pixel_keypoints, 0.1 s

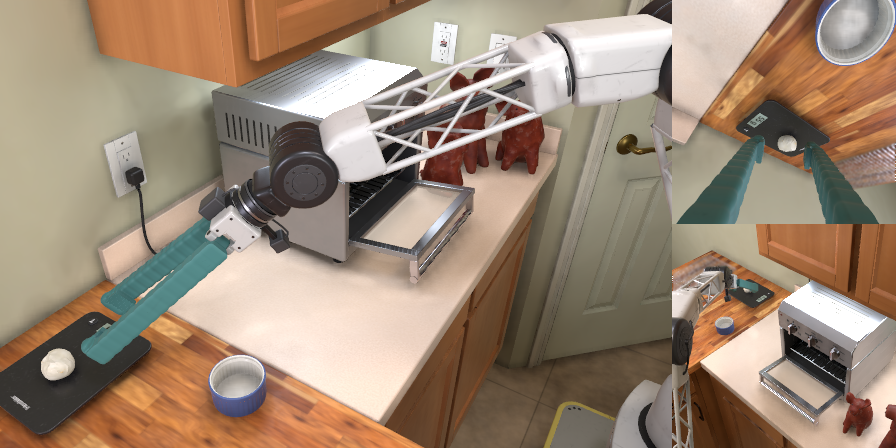R -354 155 867, -75 57 32, 7 56 -83, 78. Camera 1641, 0 -83 -56

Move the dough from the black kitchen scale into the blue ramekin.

R306591507264618502246684502
